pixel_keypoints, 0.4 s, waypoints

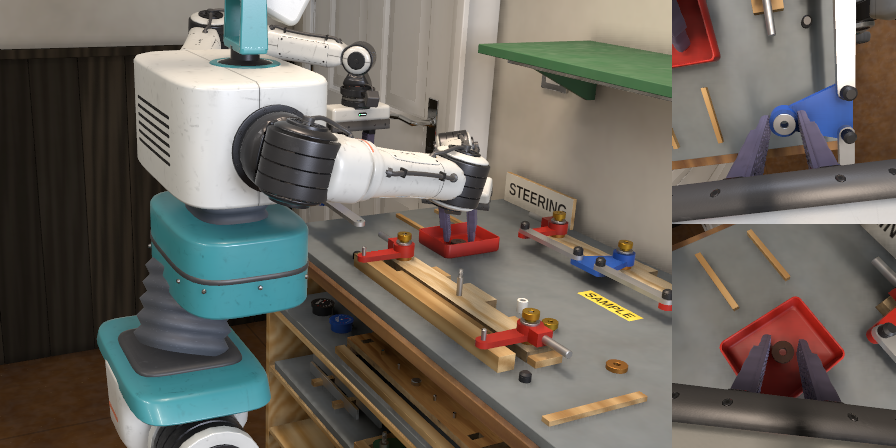R 250 23 1793, 14 61 78, 95 12 -27, 38. L 37 -81 1822, -3 95 32, -90 11 -43, 39. Base. Camera 623, 3 -95 -32

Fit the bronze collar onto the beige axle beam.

R629430475615489475644493476 L519354500506441501527438498 B500500500
